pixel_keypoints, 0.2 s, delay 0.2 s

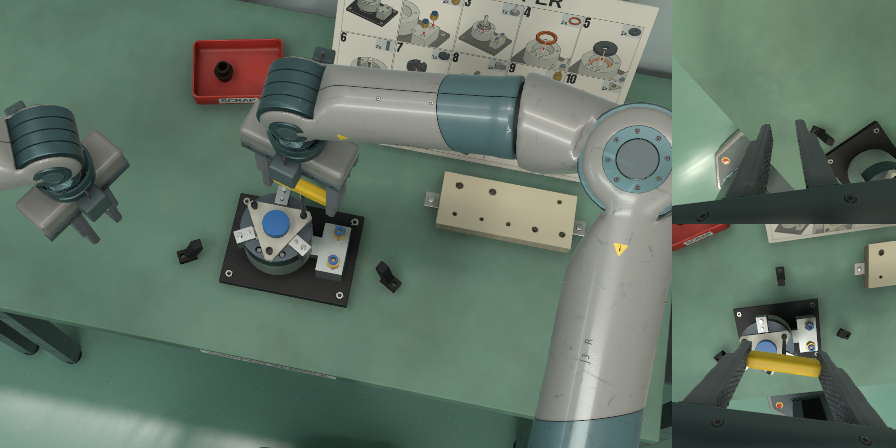R -43 -44 1196, -1 32 95, 89 43 -13, 79. L -310 -1 1231, -1 32 95, 66 -71 25, 29. Base. Camera 1328, 1 -32 -95

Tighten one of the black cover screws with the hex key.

R463390496452401502480490491 L243450500 B500500500
